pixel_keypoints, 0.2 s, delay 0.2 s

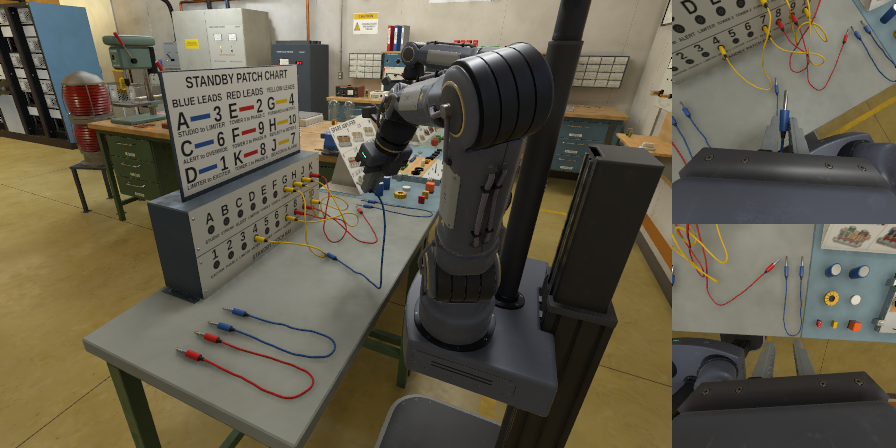R 241 -317 1217, -1 90 43, 30 -41 86, 25. L 79 -89 860, -26 60 75, 86 -22 46, 13. Base. Camera 544, 1 -90 -43

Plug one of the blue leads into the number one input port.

R574299500 L539319474524375486517376494
